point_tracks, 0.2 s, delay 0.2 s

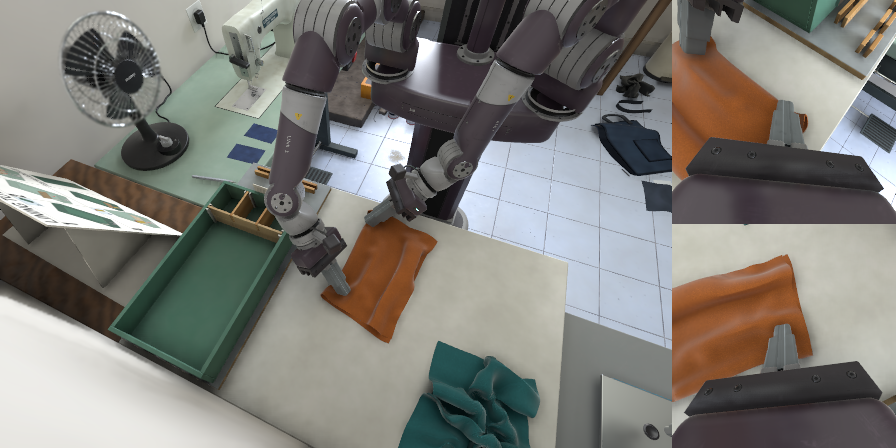R 12 130 674, 46 81 37, -64 59 -49, 0. L 83 -10 762, -70 53 48, -14 -76 64, 0. Base. Camera 657, -4 -54 -84
0: (312.2, 240.4, 0.631)
1: (343.8, 283.5, 0.679)
2: (337.5, 290.2, 0.670)
10: (413.7, 188.5, 0.704)
11: (370.3, 215.3, 0.768)
12: (372.1, 221.8, 0.755)
base: (0.000, 0.000, 0.000)

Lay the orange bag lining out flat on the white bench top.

0: (307.6, 242.4, 0.632)
1: (340.4, 283.3, 0.684)
2: (334.7, 290.3, 0.674)
10: (413.4, 188.8, 0.706)
11: (370.2, 215.4, 0.770)
12: (372.0, 222.0, 0.757)
